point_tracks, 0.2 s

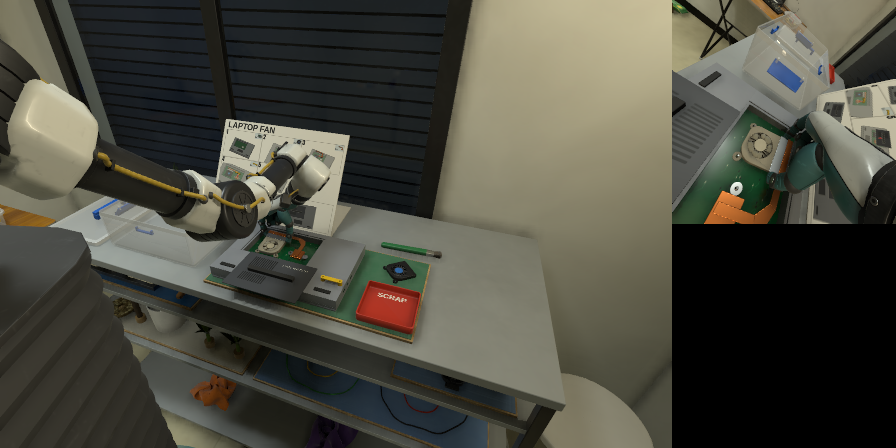R -163 31 980, -3 85 53, -92 -23 32, 37, tips 16 11 125, 14 81 125, 6 45 64, -10 43 56, -22 42 52. Base. Camera 1406, 1 -84 -54
0: (273.0, 195.5, 0.917)
1: (284.9, 236.8, 0.971)
2: (267.0, 231.8, 0.990)
3: (0.016, 0.011, 0.125)
4: (0.014, 0.081, 0.125)
5: (0.006, 0.045, 0.064)
6: (-0.010, 0.043, 0.056)
7: (-0.022, 0.042, 0.052)
base: (0.000, 0.000, 0.000)

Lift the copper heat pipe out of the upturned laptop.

0: (272.6, 189.9, 0.909)
1: (282.2, 231.2, 0.965)
2: (269.0, 227.6, 0.979)
3: (0.013, 0.018, 0.124)
4: (0.016, 0.073, 0.125)
7: (-0.021, 0.042, 0.052)
